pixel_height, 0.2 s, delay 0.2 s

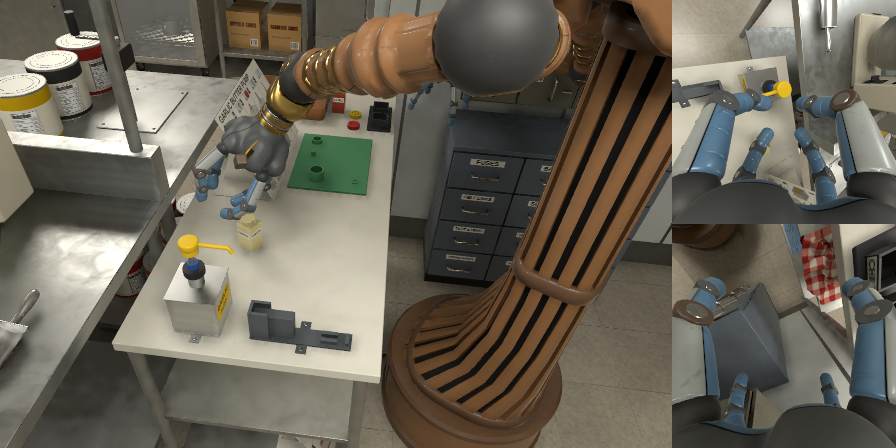R 410 827 1651, -8 100 5, -25 -7 97, 195, tips 0 -110 179, 109 0 179, 0 109 179, -109 0 179. L -199 577 743, -56 82 -9, -69 -53 -50, 55, tips 0 37 179, 38 0 178, 0 -38 179, -38 0 179. Base. Camera 926, 2 65 76, 100 -4 0

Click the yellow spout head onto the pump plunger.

done
